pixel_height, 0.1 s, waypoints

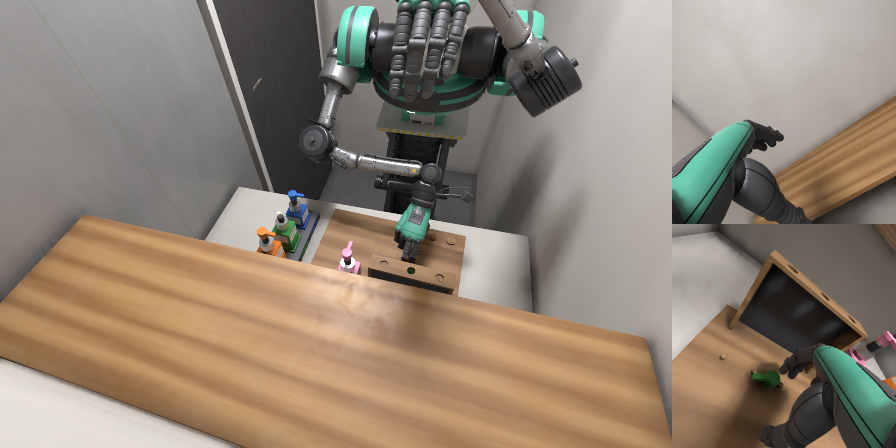R 156 799 517, -6 99 -11, -45 -12 -88, 69, tips 15 4 124, 23 87 126, 7 89 125, -10 40 66, -21 39 60. L 71 230 394, -14 87 -47, 24 49 83, 96, tips 15 12 123, 21 -106 124, 4 -106 125, -13 -107 122, -28 -104 102. Base. Camera 855, -6 78 62, 100 8 0

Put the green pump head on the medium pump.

R412251056500500500501t500500500i501503500m500500500r500500501l501500499 L405086624500500500500 B500500499
